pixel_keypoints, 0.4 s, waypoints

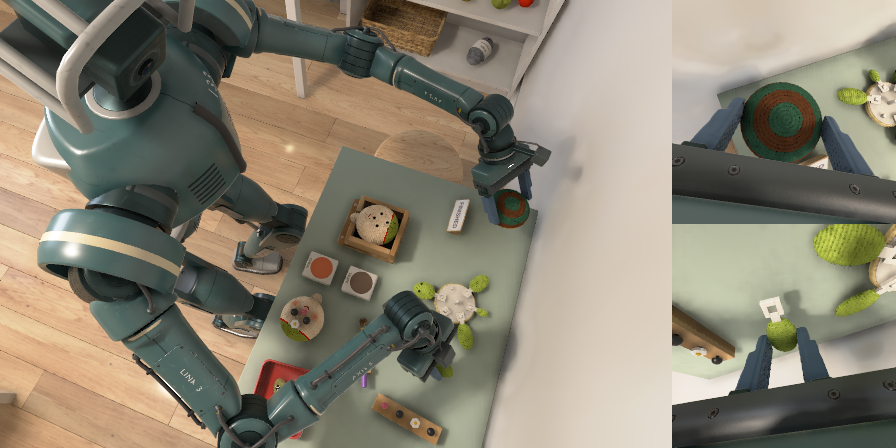R 199 269 857, 41 60 69, 60 -75 30, 28. L 356 -38 925, 37 75 54, -80 55 -22, 82. Base. Camera 946, 0 -38 -93

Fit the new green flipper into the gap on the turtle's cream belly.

R587668486598723488611695486 L661397501656489501687452499 B500500500
